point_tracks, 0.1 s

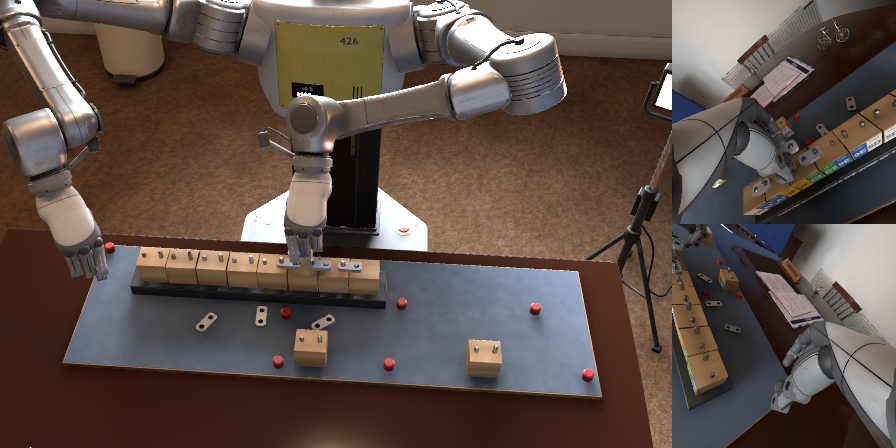R -399 71 1282, 0 69 73, 51 62 -59, 14, tips 16 29 122, 18 72 124, 7 47 80, -11 44 71. L -61 51 1325, 0 72 69, 8 -69 72, 5, tips 17 -35 122, 19 -64 124, 7 -48 68, -11 -45 60. Base. Camera 1116, 1 -69 -72
0: (77.1, 215.3, 1.195)
1: (91.1, 258.8, 1.292)
2: (97.8, 272.3, 1.272)
3: (0.016, 0.029, 0.122)
4: (0.018, 0.072, 0.124)
5: (0.007, 0.047, 0.080)
6: (-0.011, 0.044, 0.071)
10: (297.4, 200.4, 1.242)
11: (300.4, 247.3, 1.334)
12: (298.7, 257.7, 1.316)
13: (0.017, -0.035, 0.122)
14: (0.019, -0.064, 0.124)
15: (0.007, -0.048, 0.068)
16: (-0.011, -0.045, 0.060)
base: (0.000, 0.000, 0.000)

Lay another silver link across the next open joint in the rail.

0: (77.2, 215.3, 1.195)
1: (91.1, 258.8, 1.292)
2: (97.9, 272.3, 1.272)
5: (0.007, 0.047, 0.081)
6: (-0.011, 0.044, 0.070)
10: (267.6, 196.9, 1.249)
11: (271.9, 244.7, 1.339)
12: (270.3, 253.0, 1.325)
13: (0.017, -0.042, 0.120)
14: (0.020, -0.058, 0.121)
16: (-0.011, -0.045, 0.061)
